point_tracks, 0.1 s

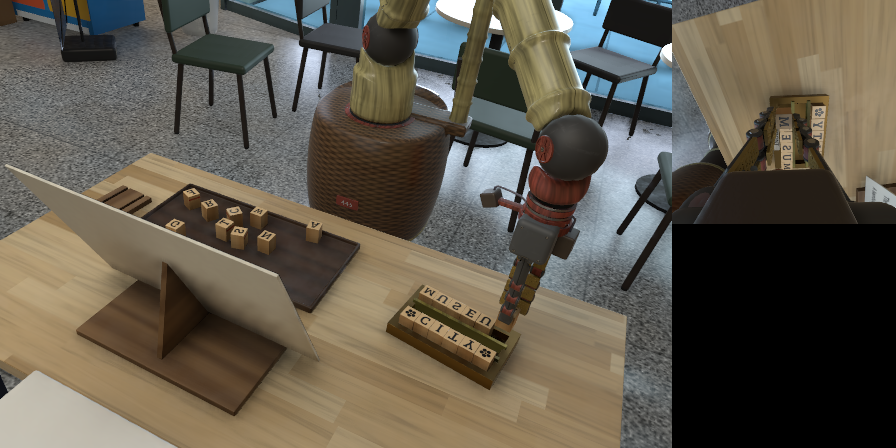R 275 127 837, -7 80 59, -58 45 -68, 25. Base. Camera 668, 7 -81 -59
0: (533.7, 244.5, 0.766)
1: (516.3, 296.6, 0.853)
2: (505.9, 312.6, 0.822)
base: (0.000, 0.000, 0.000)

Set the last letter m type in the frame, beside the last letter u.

0: (532.6, 243.9, 0.766)
1: (512.4, 300.3, 0.844)
2: (507.7, 307.5, 0.830)
